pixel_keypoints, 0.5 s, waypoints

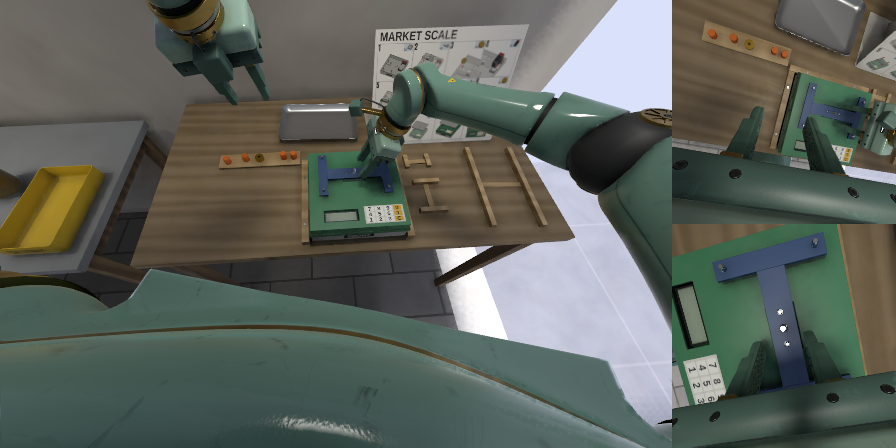R 70 -152 580, -36 42 83, -6 -90 43, 44. L -147 -219 373, 7 11 99, 99 -14 -5, 45. Base. Camera 568, 0 -45 -90

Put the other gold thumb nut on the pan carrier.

R640356291607423379604384354 L394295999427346899400363871 B500500500
